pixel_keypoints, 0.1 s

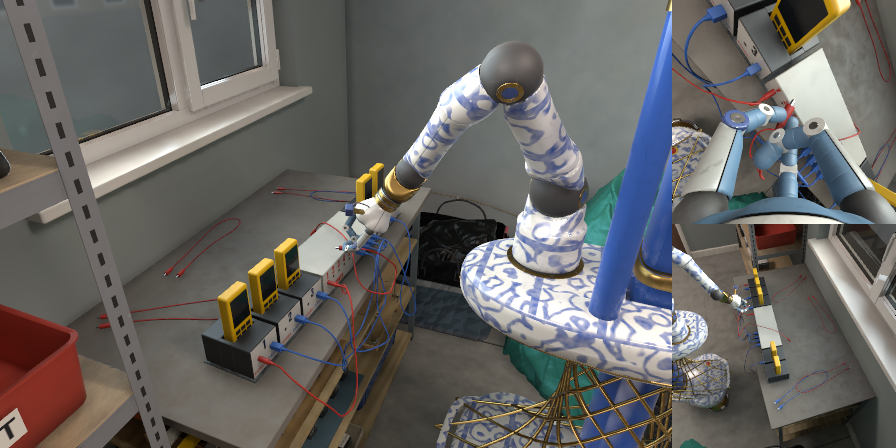R 25 54 1149, -57 67 47, -4 -59 81, 11, tips 0 -6 142, -18 -10 95, -5 14 146. Base. Camera 1501, -4 -88 -47

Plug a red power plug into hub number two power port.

R539481500509537503509527498t500513490i500500501m509478490 B500500500
